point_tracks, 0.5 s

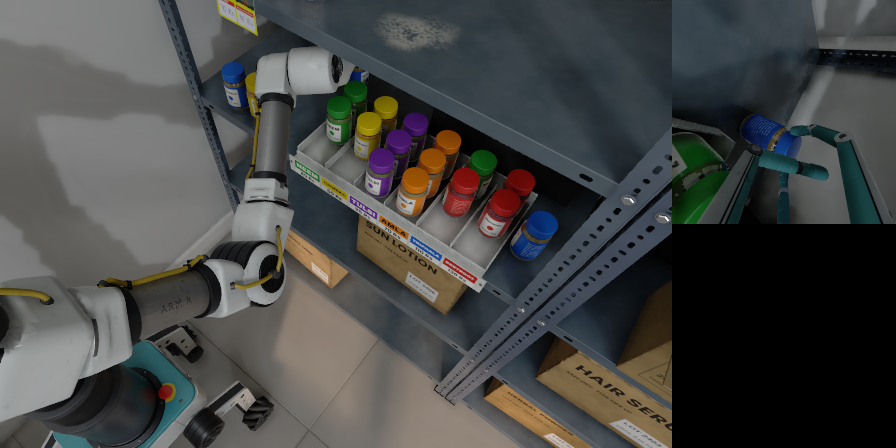R 32 -375 1034, 23 -38 90, 40 -80 -44, 65, tips 0 54 154, 15 9 200, -40 23 200. Base. Camera 1573, 0 -52 -85
0: (337.0, 63.1, 0.927)
1: (341.1, 77.3, 1.053)
2: (356.6, 41.6, 1.015)
3: (0.000, 0.054, 0.154)
4: (0.015, 0.009, 0.200)
5: (-0.040, 0.023, 0.200)
base: (0.000, 0.000, 0.000)

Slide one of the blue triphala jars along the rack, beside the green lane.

0: (291.9, 69.1, 0.916)
1: (314.8, 82.5, 1.034)
2: (331.1, 56.5, 0.996)
4: (0.003, 0.010, 0.197)
5: (-0.026, 0.018, 0.198)
